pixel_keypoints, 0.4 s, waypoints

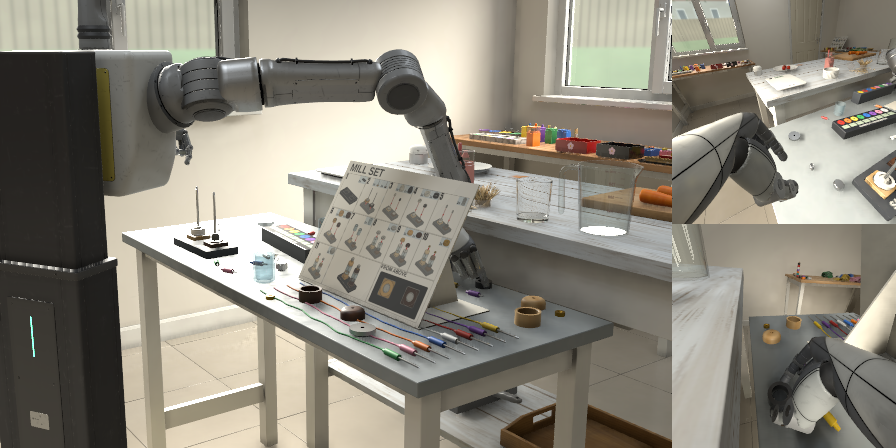R 326 124 1809, 48 85 20, 4 21 -98, 18, tips 15 26 133, 17 74 135, 7 47 73, -11 44 66. L -462 -186 2381, 22 95 -23, -89 10 -44, 18, tips 15 -27 135, 16 -75 136, 7 -47 80, -11 -43 71. Base. Camera 529, 0 -98 -22

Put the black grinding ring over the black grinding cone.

R620506499643573495646577503t501516497i502484496m500501495r500502495 L336348500337405501348404499t500500500i500500500m500500500r500500500 B500500500
